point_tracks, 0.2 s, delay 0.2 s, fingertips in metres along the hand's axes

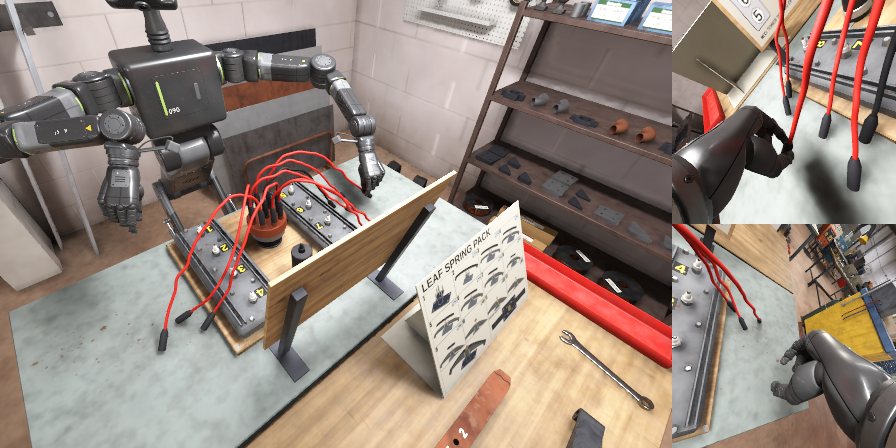R -485 -3 776, -21 73 65, 20 68 -70, 17, tips 15 24 125, 15 70 126, 6 43 74, -10 40 66, -22 39 60. L 105 -118 1139, -4 73 68, -35 -64 68, 2, tips 15 -35 123, 17 -60 124, 6 -45 63, -10 -43 55, -22 -42 51. Base. Camera 764, 5 -73 -68
0: (124.7, 181.6, 0.699)
1: (137.0, 216.7, 0.790)
2: (133.2, 227.2, 0.763)
3 thumb: (0.015, 0.024, 0.125)
4 index: (0.015, 0.070, 0.126)
5 middle: (0.006, 0.043, 0.074)
6 ring: (-0.010, 0.040, 0.066)
7 little: (-0.022, 0.039, 0.060)
10: (368.2, 160.8, 1.058)
11: (363.3, 188.2, 1.147)
12: (365.9, 191.8, 1.132)
13 thumb: (0.015, -0.035, 0.123)
14 index: (0.017, -0.060, 0.124)
15 middle: (0.006, -0.045, 0.063)
16 ring: (-0.010, -0.043, 0.055)
17 little: (-0.022, -0.042, 0.051)
base: (0.000, 0.000, 0.000)

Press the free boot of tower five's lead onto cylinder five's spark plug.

0: (124.5, 181.0, 0.699)
1: (136.9, 216.2, 0.790)
2: (133.1, 226.7, 0.763)
6 ring: (-0.010, 0.040, 0.065)
7 little: (-0.021, 0.039, 0.059)
10: (354.5, 142.0, 1.043)
11: (343.4, 173.3, 1.115)
12: (346.2, 176.1, 1.101)
13 thumb: (0.021, -0.066, 0.108)
14 index: (0.021, -0.030, 0.108)
15 middle: (0.006, -0.044, 0.063)
17 little: (-0.021, -0.041, 0.051)
